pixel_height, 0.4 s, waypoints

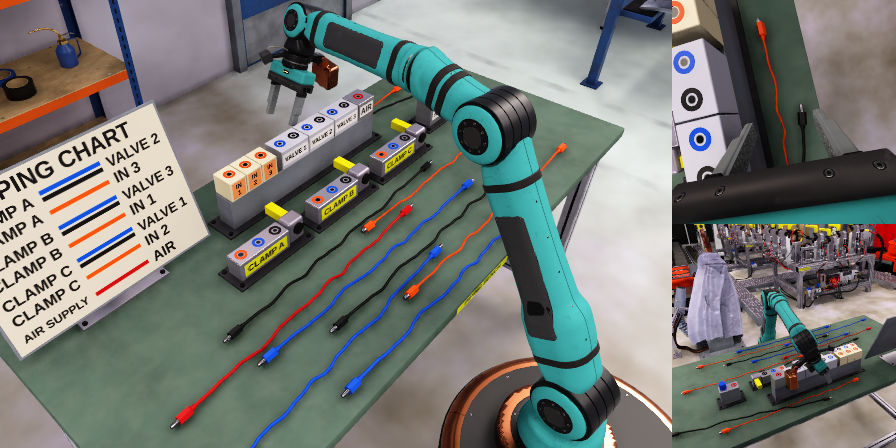R -135 781 1257, -28 91 -32, -74 1 67, 70. Base. Camera 908, 0 67 74, 100 0 0

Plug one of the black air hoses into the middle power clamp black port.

R276124096499506502500 B500500500
